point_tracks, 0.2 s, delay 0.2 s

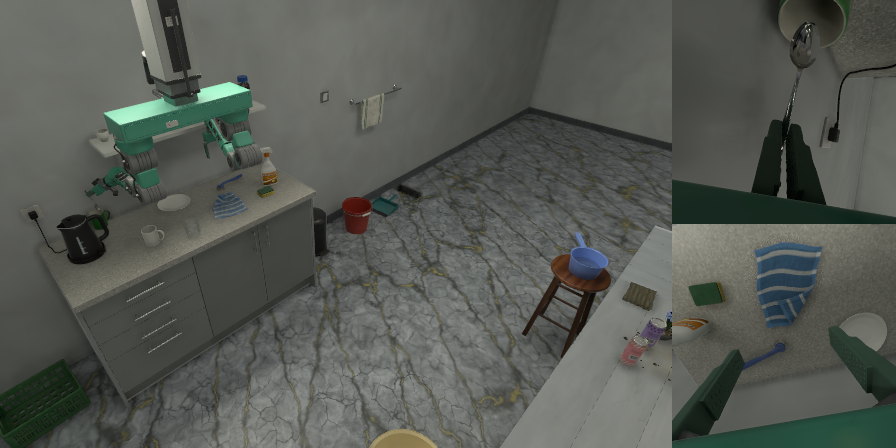R -704 -419 2424, 1 81 58, -72 41 -56, 104. L -1389 -161 2292, -86 41 29, 1 60 -80, 8. Base. Camera 1411, -1 -81 -58
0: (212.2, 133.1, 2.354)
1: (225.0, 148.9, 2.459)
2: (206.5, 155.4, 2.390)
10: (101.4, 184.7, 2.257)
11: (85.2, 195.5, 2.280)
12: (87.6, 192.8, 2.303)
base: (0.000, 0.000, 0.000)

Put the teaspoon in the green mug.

0: (212.2, 133.0, 2.354)
1: (225.0, 148.9, 2.459)
2: (206.4, 155.4, 2.390)
10: (99.5, 184.8, 2.255)
11: (83.8, 194.9, 2.284)
12: (85.7, 193.1, 2.300)
